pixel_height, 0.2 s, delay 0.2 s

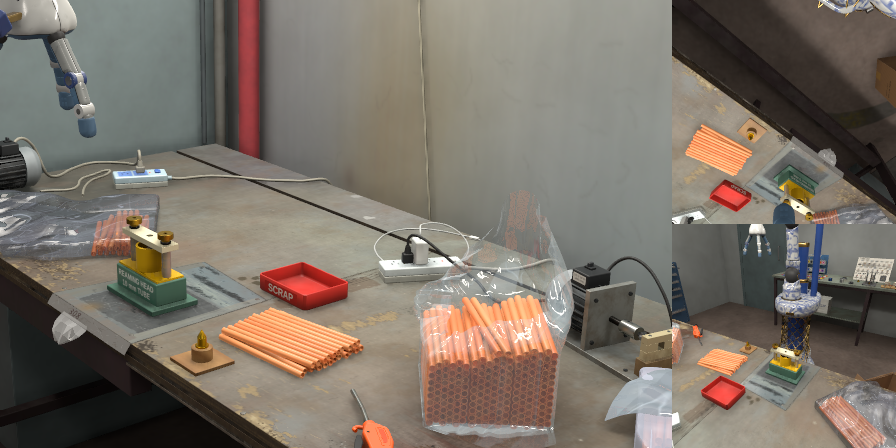R -327 278 1198, 0 100 0, -79 0 62, 142, tips 0 -82 147, 71 41 147, -71 41 147. Base. Camera 718, 1 32 95, 100 -2 0

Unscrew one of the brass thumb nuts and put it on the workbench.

R039112440 B532513486
